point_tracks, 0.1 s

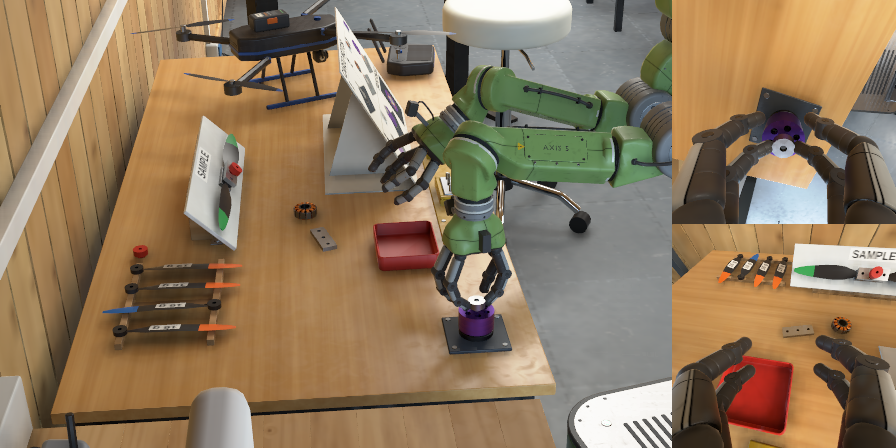R 95 -78 1966, -74 66 15, -23 -45 86, 71, tips 18 -43 147, 18 43 147, -18 43 147, -18 -43 147. L 218 113 1718, 5 88 48, 95 -19 26, 42, tips 19 29 147, 18 -29 147, -18 -19 146, -18 18 146. Base. Camera 994, -4 -88 -48
0: (436.0, 136.6, 1.948)
1: (393.8, 191.2, 1.927)
2: (380.2, 170.5, 2.005)
3: (0.018, -0.043, 0.147)
4: (0.018, 0.043, 0.147)
5: (-0.018, 0.043, 0.147)
6: (-0.018, -0.043, 0.147)
10: (472.4, 228.1, 1.661)
11: (489.0, 289.8, 1.726)
12: (453.4, 297.9, 1.710)
13: (0.019, 0.029, 0.147)
14: (0.018, -0.029, 0.147)
15: (-0.018, -0.019, 0.146)
16: (-0.018, 0.018, 0.146)
base: (0.000, 0.000, 0.000)

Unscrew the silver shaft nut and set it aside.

0: (436.1, 136.6, 1.948)
1: (394.0, 191.3, 1.927)
2: (380.2, 170.4, 2.005)
4: (0.018, 0.044, 0.147)
5: (-0.018, 0.044, 0.147)
6: (-0.018, -0.044, 0.147)
10: (467.7, 229.8, 1.656)
11: (477.8, 287.3, 1.733)
12: (455.5, 304.1, 1.693)
15: (-0.018, -0.007, 0.142)
16: (-0.018, 0.007, 0.142)
